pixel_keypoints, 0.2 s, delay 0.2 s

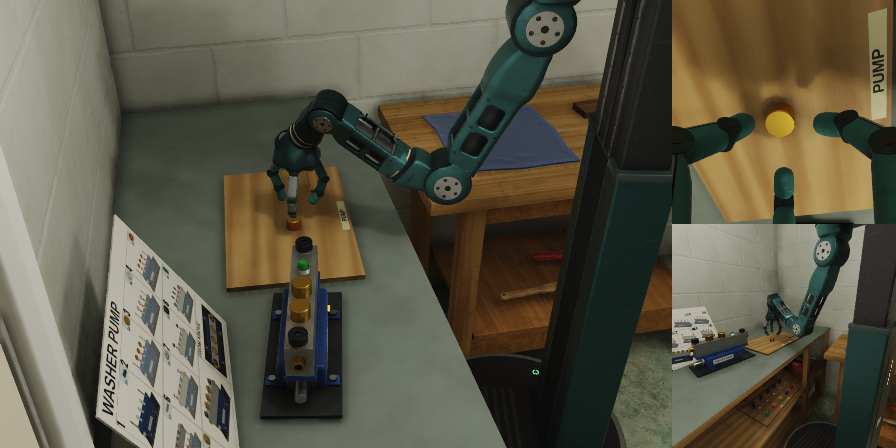R -83 -47 1563, -5 81 58, 81 37 -46, 56, tips 0 -36 152, 32 18 153, -32 18 152. Base. Camera 934, -2 -82 -57

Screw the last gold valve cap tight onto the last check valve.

R461401506444464507476486505t500500500i500500500m500500500 B500500500
